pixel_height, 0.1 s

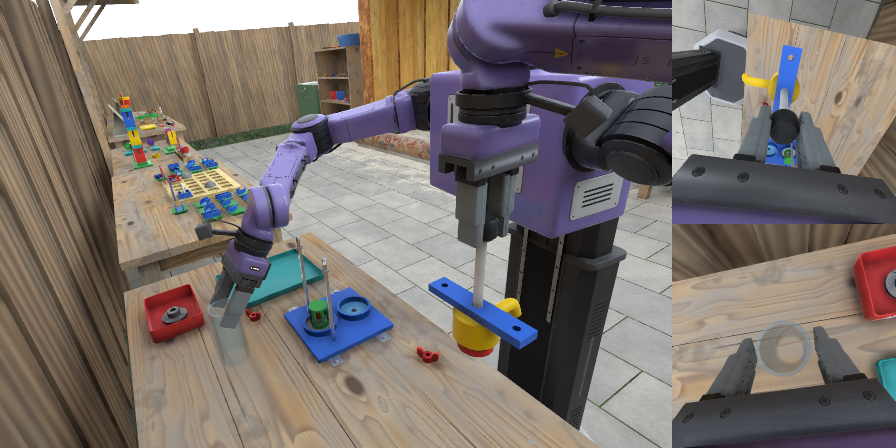R -247 413 578, -49 83 -28, -50 0 87, 66. L 150 200 396, 0 100 0, -87 0 -50, 31. Base. Camera 525, -4 41 91, 100 10 0

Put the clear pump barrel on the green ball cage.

R223309112500500500460 L482227326500500500469
